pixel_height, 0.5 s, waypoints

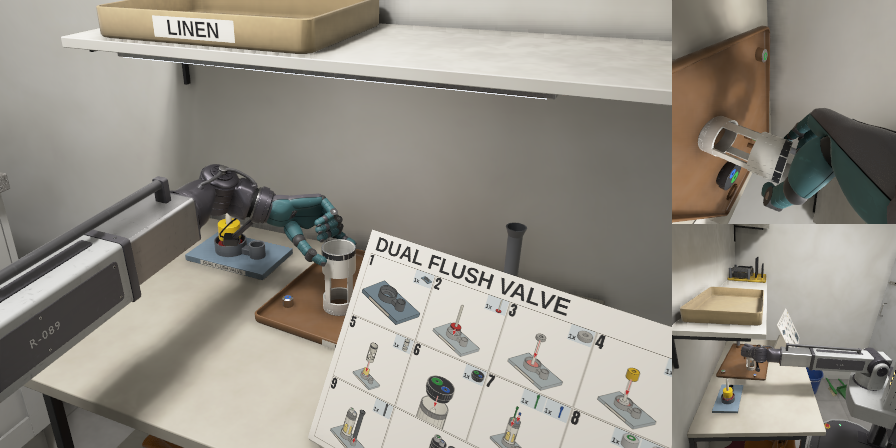R -8 539 984, 68 46 -57, 64 0 77, 40, tips 15 7 122, 15 87 122, 7 36 86, -9 32 78, -19 32 70. Base. Camera 661, -1 44 90, 100 1 0

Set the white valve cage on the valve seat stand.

R335252116500500500493t500504500i500492500m500499499r500500500l501500500 B500500500
